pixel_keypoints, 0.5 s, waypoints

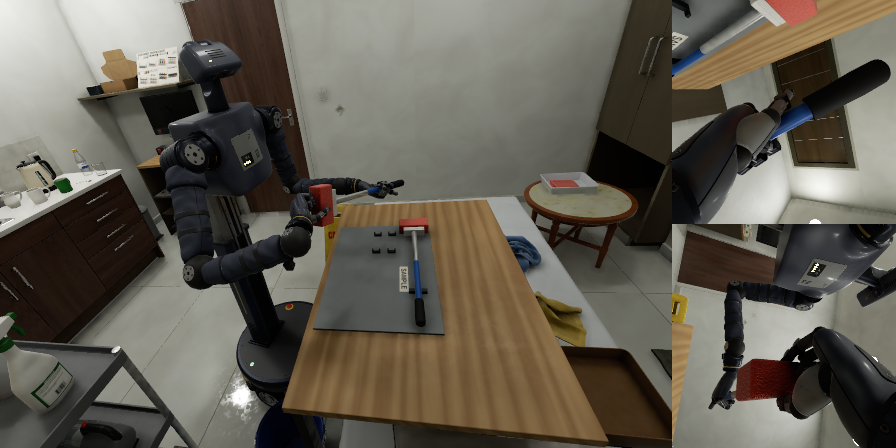R -52 -47 928, 63 -23 74, -72 -55 43, 22, tips 1 20 123, 17 70 125, 7 44 68, -10 40 60, -21 39 55. L 223 -176 1186, 73 -55 -41, -55 -82 12, 0, tips 65 -96 79, 22 -39 62, 5 -39 54, -12 -38 49, -28 -40 60. Base. Camera 1583, -14 -85 -51

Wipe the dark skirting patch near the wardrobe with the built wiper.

R452488500484482509480469490t527544483i505463483m500500496r500501497l500501498 L533457499555427500558432500t499500501i500498496m500496499r500498497l500499496 B500500500
